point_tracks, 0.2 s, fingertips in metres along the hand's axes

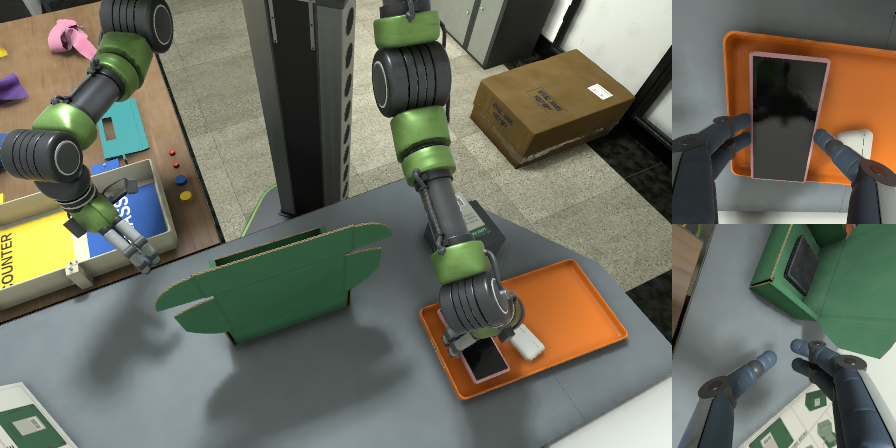R -338 66 760, 54 73 41, 61 0 -80, 15, tips 0 -16 146, 12 16 147, -12 15 146. L 257 212 792, 0 55 84, 94 -28 19, 66, tips 0 41 145, 12 -42 146, -12 -42 146. Base. Camera 821, 0 -55 -84
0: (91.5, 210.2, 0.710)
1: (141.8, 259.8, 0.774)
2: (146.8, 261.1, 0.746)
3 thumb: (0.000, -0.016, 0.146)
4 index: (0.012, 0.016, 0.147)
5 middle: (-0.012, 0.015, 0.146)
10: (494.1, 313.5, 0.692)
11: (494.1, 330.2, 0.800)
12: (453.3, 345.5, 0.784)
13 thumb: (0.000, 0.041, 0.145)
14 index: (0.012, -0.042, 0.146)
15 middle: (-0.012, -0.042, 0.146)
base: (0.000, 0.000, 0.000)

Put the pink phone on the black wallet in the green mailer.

0: (91.4, 209.5, 0.711)
1: (141.6, 259.1, 0.774)
2: (146.7, 260.5, 0.746)
3 thumb: (0.000, -0.017, 0.146)
5 middle: (-0.012, 0.016, 0.147)
10: (501.2, 303.2, 0.661)
11: (496.6, 323.3, 0.768)
12: (461.6, 336.4, 0.755)
13 thumb: (0.000, 0.014, 0.139)
14 index: (0.012, -0.018, 0.142)
15 middle: (-0.012, -0.018, 0.142)
